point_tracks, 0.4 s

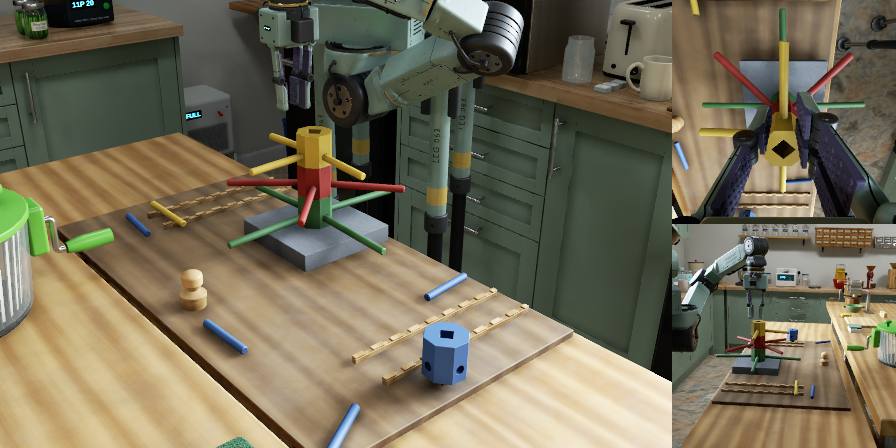R -75 -213 1320, 0 90 43, 78 -27 57, 23. Base. Camera 621, -1 -90 -43
0: (288.0, 24.1, 1.268)
1: (279.7, 98.7, 1.308)
2: (300.4, 94.1, 1.332)
base: (0.000, 0.000, 0.000)

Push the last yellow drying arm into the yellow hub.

0: (288.0, 24.2, 1.269)
1: (279.7, 98.8, 1.308)
2: (300.4, 94.3, 1.332)
base: (0.002, 0.013, -0.014)
